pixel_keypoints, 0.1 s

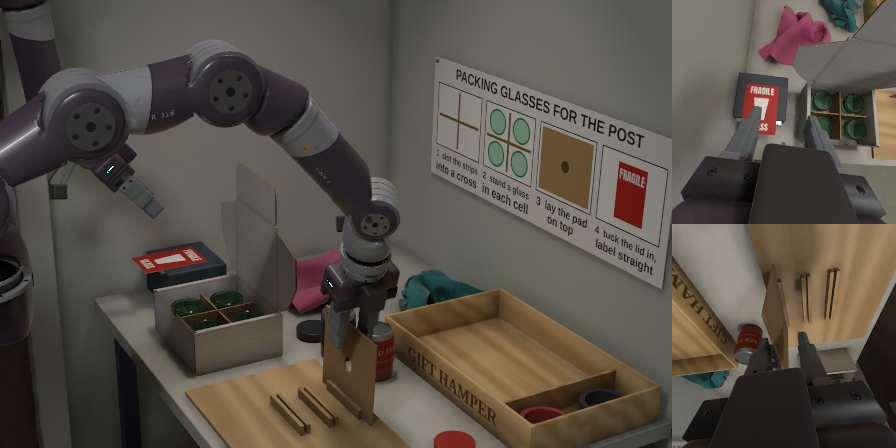R 21 155 1556, -13 78 61, -88 19 -43, 36. L -315 -37 1842, 59 61 52, 41 33 -85, 57. Base. Camera 838, 1 -93 -36

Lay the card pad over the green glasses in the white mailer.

R526564499520657495508662505 L263397500 B500500500
